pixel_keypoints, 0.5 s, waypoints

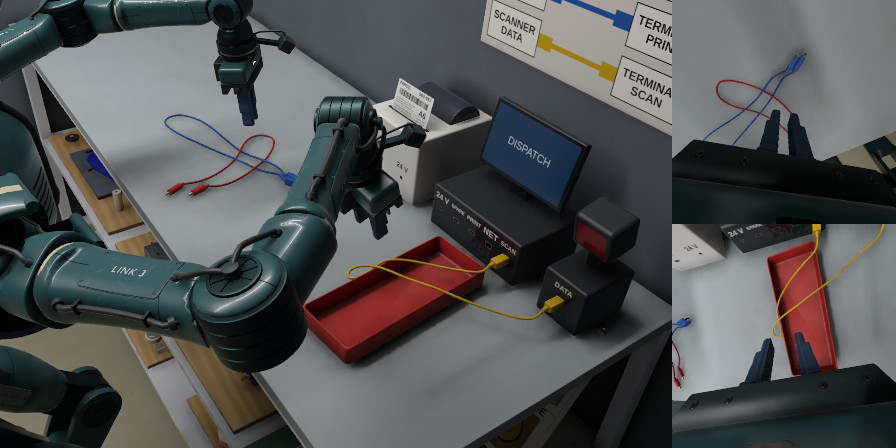R 50 -3 981, 18 56 81, 61 58 -54, 30. L -159 -199 1271, 8 78 62, -16 63 -76, 13. Base. Camera 754, 3 -79 -61

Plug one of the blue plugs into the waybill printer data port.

R482387501483456500504487501 L449283488450375495461361492 B500500500
